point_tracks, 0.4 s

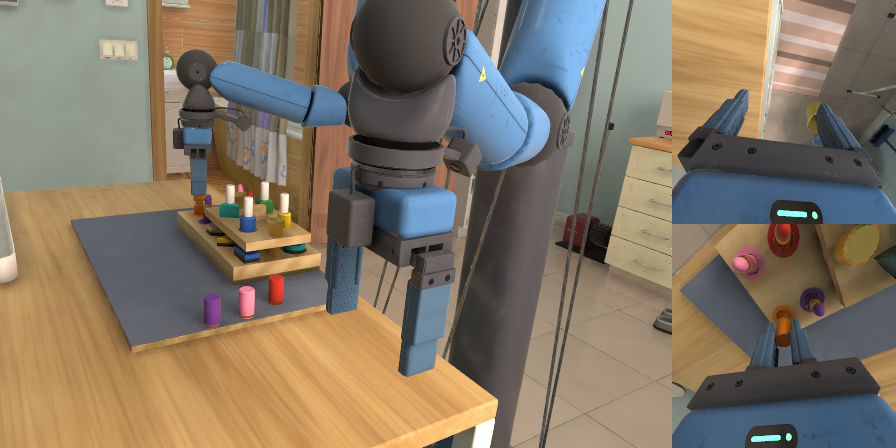R -271 -73 1112, -6 95 32, 19 33 -93, 21. L 33 82 459, -7 94 32, 53 31 -79, 94. Base. Camera 409, 7 -94 -32
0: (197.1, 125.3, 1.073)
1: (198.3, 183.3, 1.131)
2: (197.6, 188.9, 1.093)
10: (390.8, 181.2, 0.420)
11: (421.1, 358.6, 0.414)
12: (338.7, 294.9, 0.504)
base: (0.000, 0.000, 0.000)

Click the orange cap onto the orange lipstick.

0: (197.6, 139.1, 1.082)
1: (198.7, 196.5, 1.136)
2: (198.2, 201.3, 1.105)
10: (390.8, 181.3, 0.420)
11: (421.1, 358.6, 0.414)
12: (338.7, 295.1, 0.504)
